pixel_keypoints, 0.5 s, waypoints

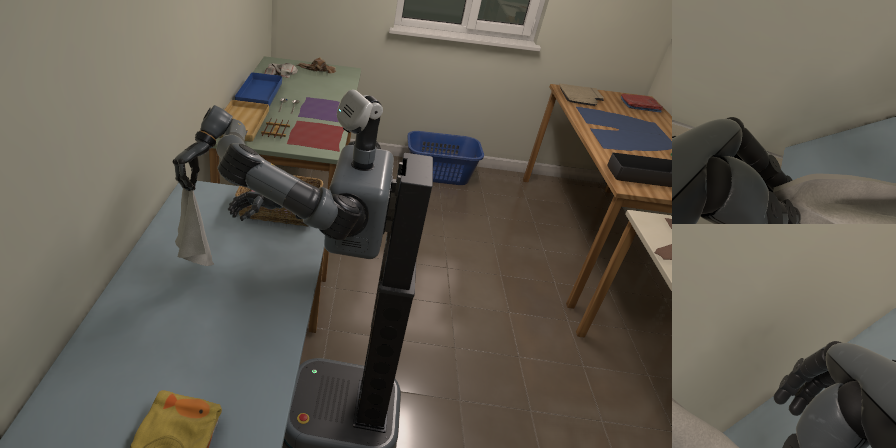R -345 -39 1920, -66 64 -39, -73 -44 52, 44, tips 17 16 124, 26 77 125, 6 77 125, -15 77 121. L -453 -118 1676, 4 98 22, 80 -16 58, 0, tips 15 -37 125, 24 -49 124, 6 -50 125, -13 -48 121. Base. Camera 2098, 9 -82 -57

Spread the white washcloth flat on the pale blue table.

R426451500409489499395475502t500500500i500500500m500500500r500500500 L349383500t507465484i498517492m500509495r500500500 B500500500
